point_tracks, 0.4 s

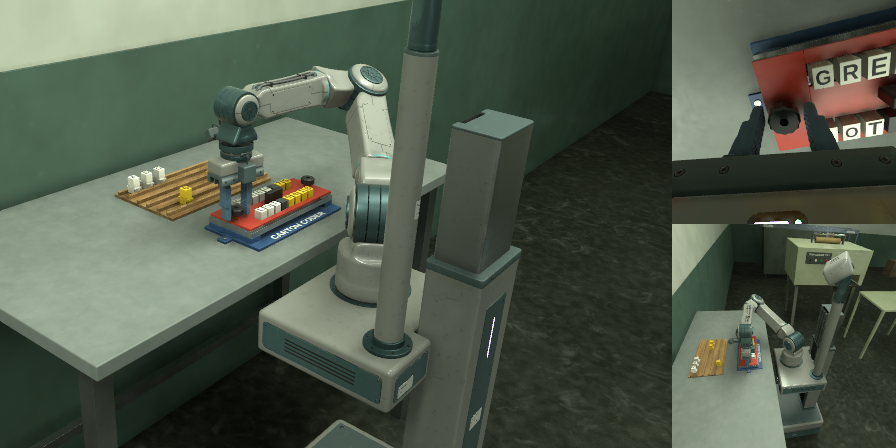R -208 -27 1573, -6 91 42, 68 -27 68, 40. Base. Camera 723, 7 -90 -43
0: (235.2, 155.6, 1.523)
1: (223.6, 213.8, 1.552)
2: (246.0, 206.4, 1.593)
base: (0.000, 0.000, 0.000)

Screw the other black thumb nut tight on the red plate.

0: (235.3, 155.6, 1.523)
1: (226.5, 212.5, 1.559)
2: (243.4, 207.6, 1.587)
